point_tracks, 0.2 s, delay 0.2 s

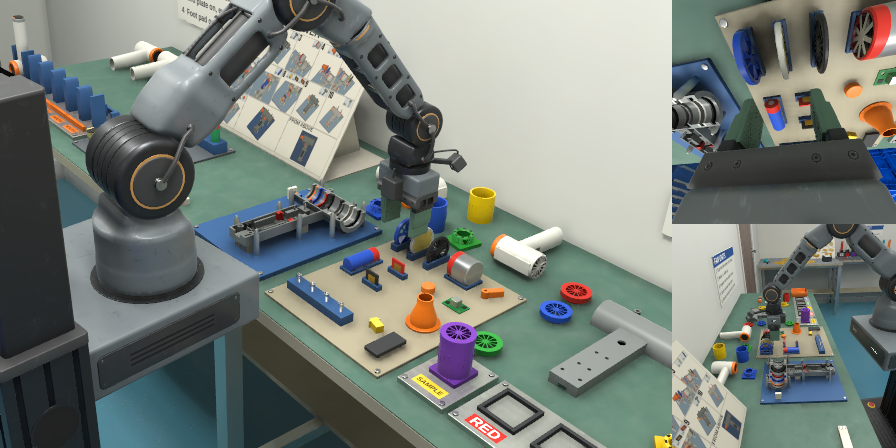R 119 -5 1498, -5 88 48, 64 40 -66, 57. Base. Camera 787, 4 -88 -48
0: (409.5, 156.9, 1.441)
1: (388.3, 211.3, 1.524)
2: (419.1, 228.8, 1.473)
base: (0.000, 0.000, 0.000)

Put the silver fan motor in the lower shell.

0: (460.7, 170.9, 1.402)
1: (436.4, 226.1, 1.485)
2: (469.7, 244.5, 1.433)
